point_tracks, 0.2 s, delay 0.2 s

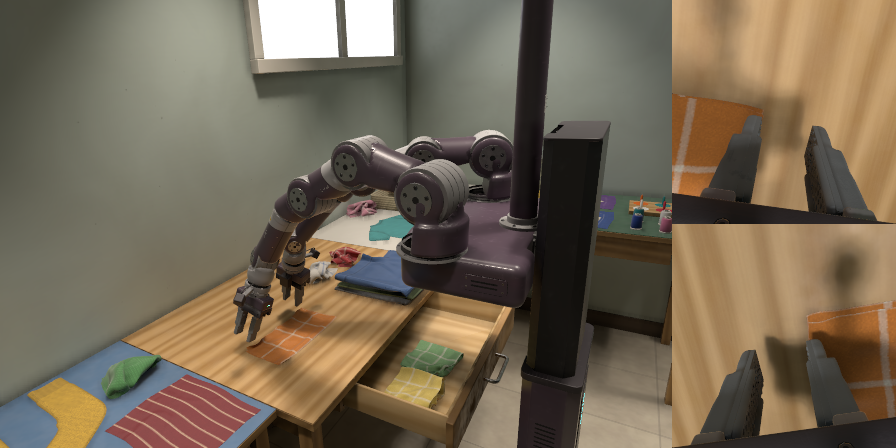R -135 231 1391, -7 83 55, 84 35 -42, 36. L -248 297 1220, -28 93 24, -83 -36 43, 36. Base. Camera 1485, -7 -94 -32
0: (292.4, 267.0, 1.325)
1: (284.5, 293.4, 1.403)
2: (298.8, 300.8, 1.379)
10: (254.8, 292.6, 1.192)
11: (236.9, 327.1, 1.232)
12: (252.0, 336.6, 1.208)
base: (0.000, 0.000, 0.000)

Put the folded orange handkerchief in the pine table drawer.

0: (292.2, 264.6, 1.324)
1: (284.2, 291.1, 1.401)
2: (298.4, 298.6, 1.378)
10: (253.6, 290.5, 1.188)
11: (235.8, 324.8, 1.230)
12: (251.0, 334.4, 1.206)
